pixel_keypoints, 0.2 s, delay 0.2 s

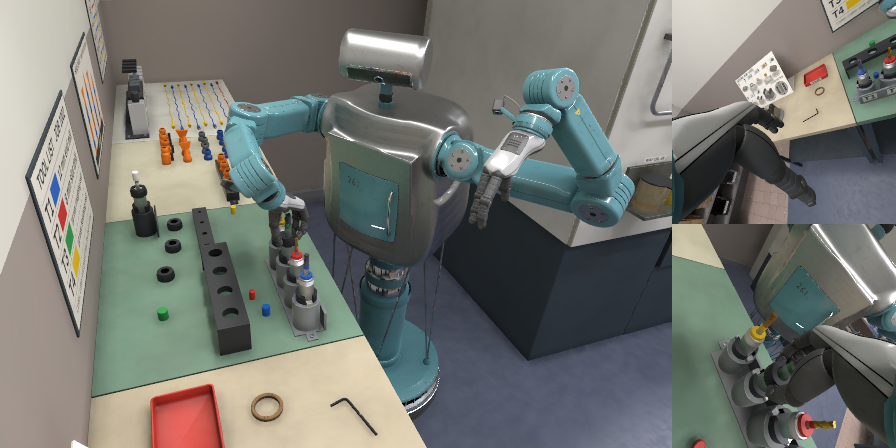R -111 29 1127, -4 85 52, 68 -36 64, 34, tips 15 22 124, 24 71 125, 6 72 126. L 280 -32 881, -4 85 52, 65 -38 66, 96, tips 15 12 123, 21 -106 124, 4 -106 125. Base. Camera 1604, 4 -85 -52

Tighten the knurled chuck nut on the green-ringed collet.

R451449500442516516460518485t501522494i498488497m499485495 L668379500 B500500500
